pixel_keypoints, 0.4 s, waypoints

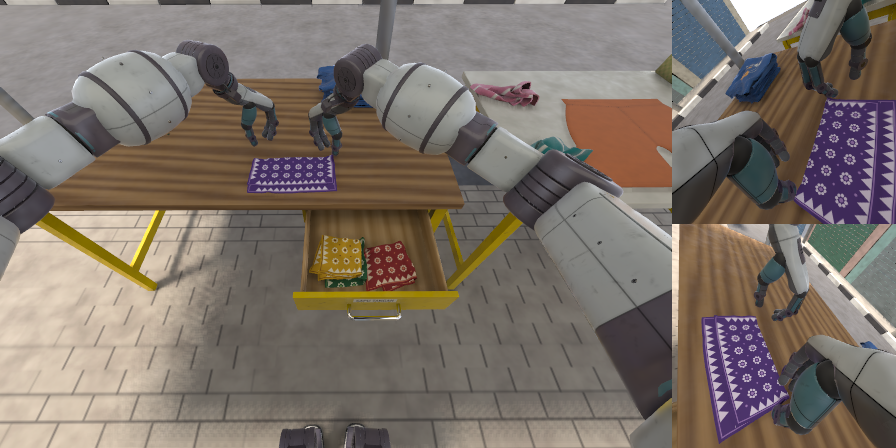R -22 -231 787, 10 66 75, -67 -51 54, 33, tips 21 31 153, 30 85 155, 6 85 154. L -232 -270 814, -10 65 75, -62 55 -56, 34, tips 21 -31 153, 30 -85 155, 6 -85 155. Base. Head 0 56. Camera 1410, 0 -56 -83

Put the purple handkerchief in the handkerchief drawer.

R475345464490403486470397469t500497500i500502500m500502500 L427321488424379506443372491t500502500i500498500m500498500 B500500500 E500500
